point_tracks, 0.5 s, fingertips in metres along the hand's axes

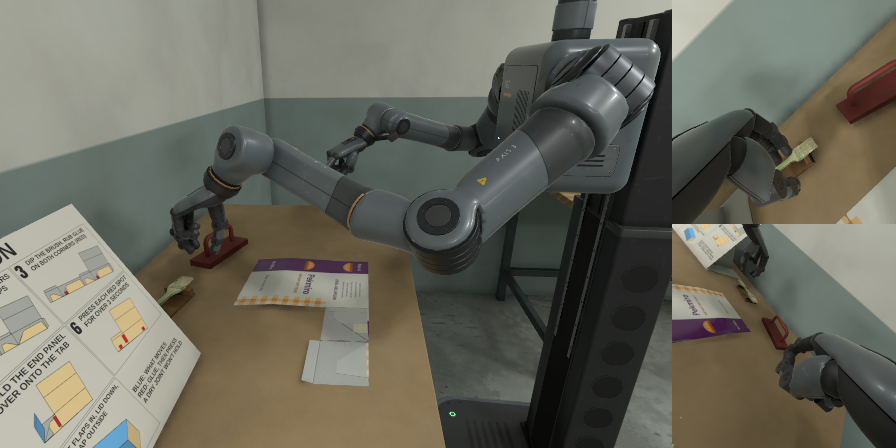R 8 -112 1109, -16 94 30, -92 -3 -40, 0, tips 35 77 95, 30 110 121, 6 40 65, -13 37 59. L -255 41 768, -2 93 36, 97 10 -21, 28, tips 17 -24 124, 26 -69 124, 6 -69 125, -13 -41 67. Base. Camera 440, -1 -93 -37
0: (345.1, 139.4, 1.073)
1: (341.3, 182.9, 1.113)
2: (334.7, 182.4, 1.105)
3 thumb: (0.035, 0.077, 0.095)
4 index: (0.030, 0.110, 0.121)
5 middle: (0.006, 0.040, 0.065)
6 ring: (-0.013, 0.037, 0.059)
10: (195.9, 184.0, 0.724)
11: (213.9, 245.6, 0.763)
12: (191.3, 242.8, 0.773)
13 thumb: (0.017, -0.024, 0.124)
14 index: (0.026, -0.069, 0.124)
15 middle: (0.006, -0.069, 0.125)
16 ring: (-0.013, -0.041, 0.067)
base: (0.000, 0.000, 0.000)

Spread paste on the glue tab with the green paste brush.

0: (345.1, 139.5, 1.073)
1: (341.3, 182.9, 1.113)
2: (334.7, 182.5, 1.105)
4 index: (0.029, 0.110, 0.121)
6 ring: (-0.013, 0.037, 0.060)
10: (196.5, 188.0, 0.722)
11: (216.5, 249.1, 0.761)
12: (193.9, 247.1, 0.771)
13 thumb: (0.017, -0.025, 0.124)
16 ring: (-0.013, -0.040, 0.067)
